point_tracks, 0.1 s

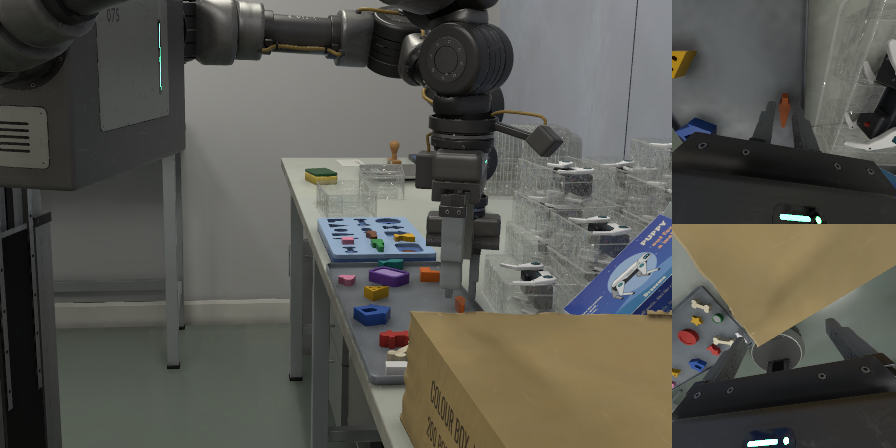R 126 39 958, -2 98 22, -22 21 -95, 110. L 195 104 1436, -2 98 22, 99 5 -16, 24. Camera 452, 2 -98 -22
0: (461.3, 146.1, 0.931)
1: (461.2, 245.7, 1.020)
2: (449.7, 277.1, 0.896)
10: (463.1, 214.2, 1.410)
11: (473.8, 290.1, 1.433)
12: (445.2, 288.3, 1.440)

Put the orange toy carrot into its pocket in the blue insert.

0: (461.2, 146.0, 0.932)
1: (461.2, 245.6, 1.020)
2: (449.5, 277.0, 0.896)
10: (462.8, 218.6, 1.411)
11: (473.6, 294.4, 1.434)
12: (445.0, 292.5, 1.441)
